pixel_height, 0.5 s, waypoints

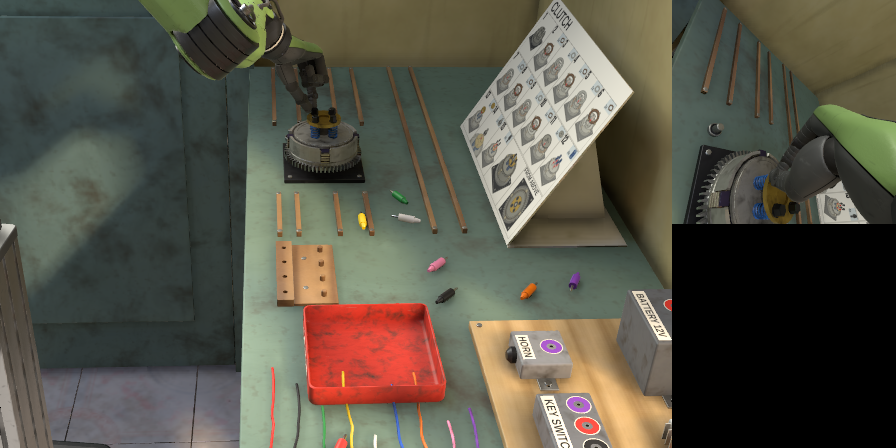R -22 705 1534, 36 92 -14, 45 -4 89, 0, tips 21 42 122, 17 52 123, 7 45 63, -10 43 56. Base. Camera 814, 2 53 85, 100 -3 0

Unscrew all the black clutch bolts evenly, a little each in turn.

R313102112503517504505t494490502i498510502m500499507r500497510 B500500500
